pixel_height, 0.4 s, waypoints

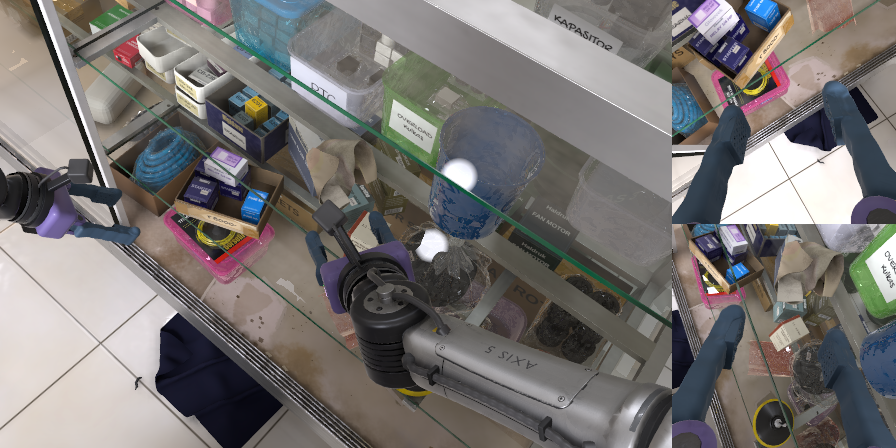R 62 586 388, -14 55 82, 94 -19 29, 60. L -253 736 505, 61 71 35, 50 0 -87, 60. Camera 906, 7 82 57, 100 -8 0

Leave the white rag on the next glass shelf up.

R342303328492510506500 L117215171500500500500
